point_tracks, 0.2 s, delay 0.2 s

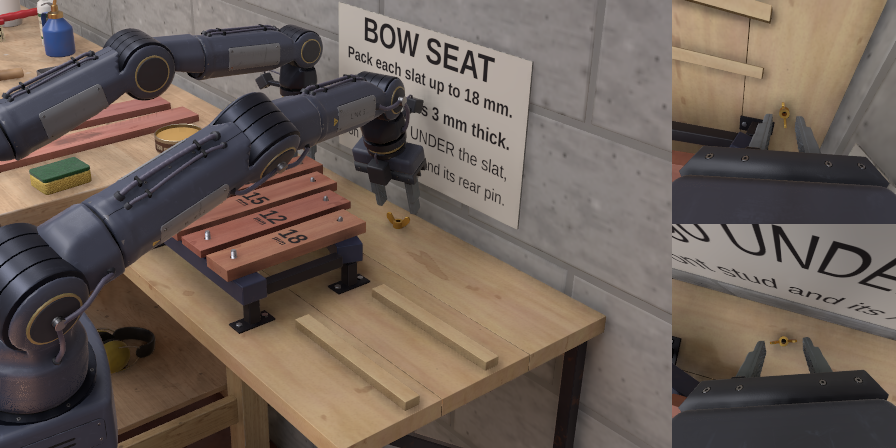R 105 -39 1595, 19 71 68, 84 24 -48, 53. L -65 -112 1752, 1 90 44, 71 -32 63, 32. Base. Camera 735, -1 -89 -45
0: (386.0, 146.3, 1.513)
1: (378.1, 195.4, 1.612)
2: (415.7, 205.2, 1.577)
10: (298.5, 101.6, 1.699)
11: (310.5, 159.0, 1.769)
12: (289.9, 166.9, 1.736)
base: (0.000, 0.000, 0.000)

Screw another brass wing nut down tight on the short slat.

0: (385.5, 158.1, 1.524)
1: (377.5, 206.3, 1.623)
2: (414.9, 216.1, 1.588)
